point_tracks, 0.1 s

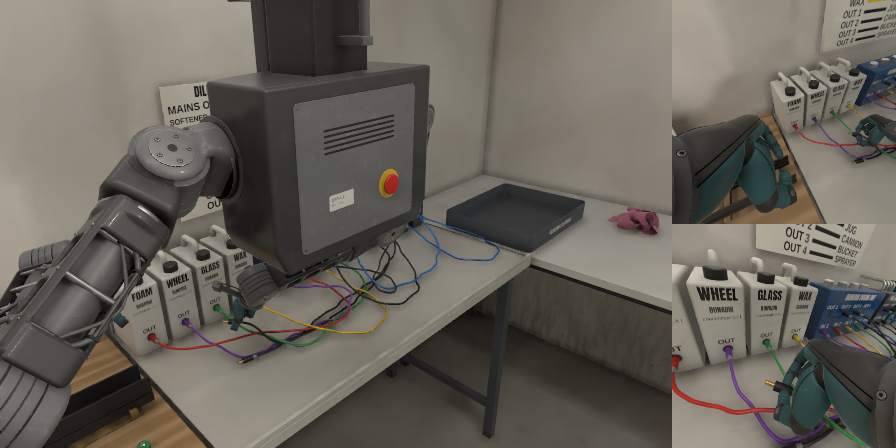R -253 254 1237, -36 86 37, 1 -39 92, 1, tips 17 35 106, 18 57 108, 7 45 62, -10 43 55. L -417 193 964, 46 75 47, 61 12 -78, 11, tips 17 -29 106, 17 -66 108, 7 -43 74, -10 -40 66. Base. Camera 789, -3 -92 -39
0: (248.1, 285.4, 1.193)
1: (233.3, 326.6, 1.228)
2: (235.0, 321.6, 1.247)
3: (0.017, 0.035, 0.106)
4: (0.018, 0.057, 0.108)
5: (0.007, 0.045, 0.062)
6: (-0.010, 0.043, 0.055)
10: (79.1, 278.3, 0.908)
11: (124.3, 323.5, 0.952)
12: (120.0, 319.3, 0.976)
13: (0.017, -0.029, 0.106)
14: (0.017, -0.066, 0.108)
15: (0.007, -0.043, 0.074)
16: (-0.010, -0.040, 0.066)
base: (0.000, 0.000, 0.000)

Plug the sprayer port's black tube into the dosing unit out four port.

0: (254.0, 277.9, 1.202)
1: (239.3, 317.1, 1.244)
2: (242.1, 312.7, 1.262)
3: (0.018, 0.045, 0.101)
4: (0.020, 0.047, 0.102)
5: (0.007, 0.044, 0.063)
6: (-0.010, 0.044, 0.055)
10: (79.2, 278.2, 0.908)
11: (124.4, 323.5, 0.952)
12: (120.1, 319.2, 0.976)
13: (0.016, -0.029, 0.106)
14: (0.017, -0.065, 0.108)
15: (0.007, -0.044, 0.073)
16: (-0.010, -0.040, 0.065)
